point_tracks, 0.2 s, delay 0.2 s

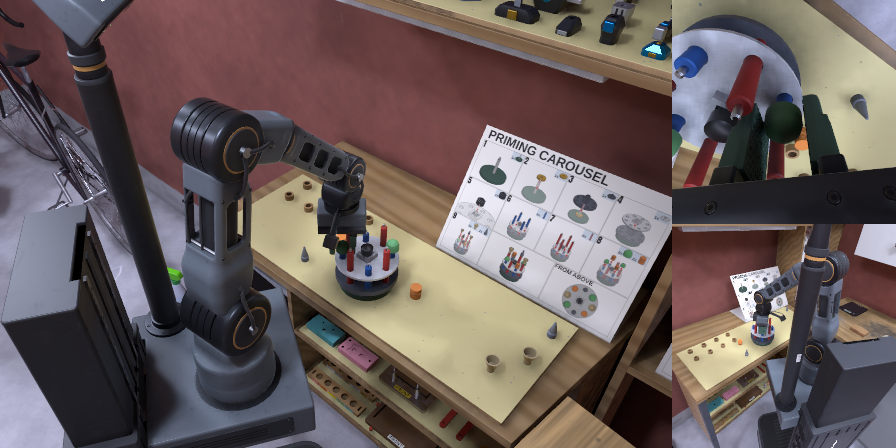R 13 43 1203, 2 77 64, -100 0 4, 30. Base. Camera 922, -2 -77 -64
0: (340.7, 197.5, 1.126)
1: (353.6, 243.6, 1.202)
2: (329.4, 243.5, 1.204)
base: (0.000, 0.000, 0.000)

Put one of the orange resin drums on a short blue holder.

0: (340.6, 196.0, 1.124)
1: (355.3, 242.2, 1.200)
2: (327.7, 242.1, 1.202)
